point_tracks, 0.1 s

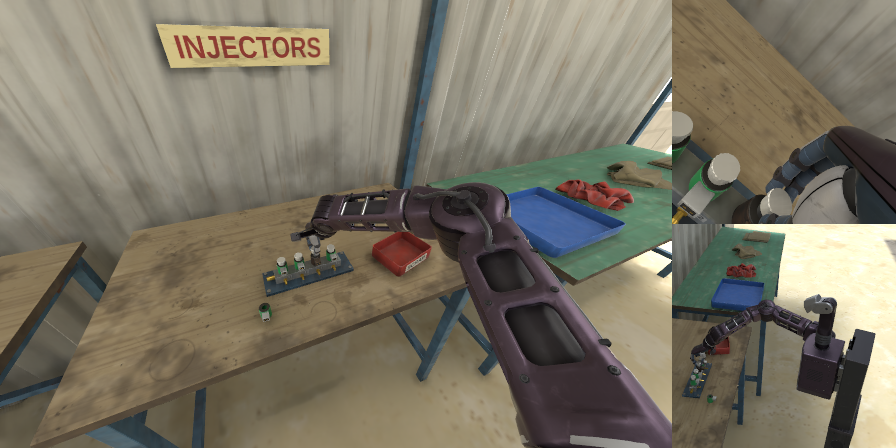R -59 71 668, 0 81 59, -37 -55 75, 12, tips 12 26 104, 20 50 106, 5 50 105, -9 36 47, -18 35 43. Base. Camera 1390, 0 -81 -59
0: (311.4, 212.5, 0.598)
1: (315.7, 251.8, 0.656)
2: (312.2, 244.6, 0.681)
3: (0.012, 0.026, 0.104)
4: (0.020, 0.050, 0.106)
5: (0.005, 0.050, 0.105)
6: (-0.009, 0.036, 0.047)
7: (-0.018, 0.035, 0.043)
base: (0.000, 0.000, 0.000)

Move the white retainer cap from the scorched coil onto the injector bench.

0: (311.1, 209.2, 0.591)
1: (314.9, 247.8, 0.653)
2: (312.7, 243.3, 0.669)
3: (0.014, 0.037, 0.101)
4: (0.018, 0.042, 0.103)
5: (0.005, 0.047, 0.103)
6: (-0.009, 0.035, 0.047)
